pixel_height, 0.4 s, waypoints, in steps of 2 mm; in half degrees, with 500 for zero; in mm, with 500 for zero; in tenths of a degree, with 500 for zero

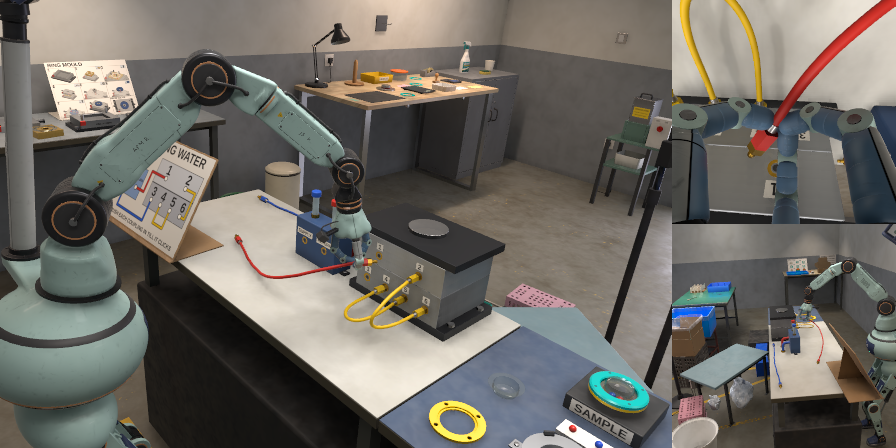R 88 634 1203, 16 99 6, -23 -2 97, 4, tips 0 -18 132, 4 1 132, -4 6 132. Base. Camera 1612, 3 40 91, 100 -7 0

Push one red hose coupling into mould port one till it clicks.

R354264488498456501510t500519486i476487474m522483474 B500500500
